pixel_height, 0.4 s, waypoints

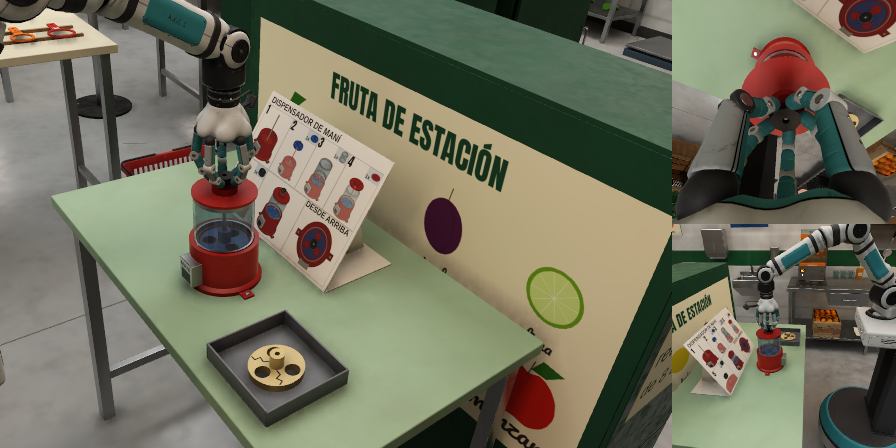R -159 610 1102, 0 100 0, 22 0 -98, 30, tips 0 -22 146, 21 -11 145, 20 15 146, -7 22 146, -21 -2 145. Camera 843, 5 54 84, 100 -9 0

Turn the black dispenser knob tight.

R224174234500514500484t501526482i470522475m464481473r510462473l536496474
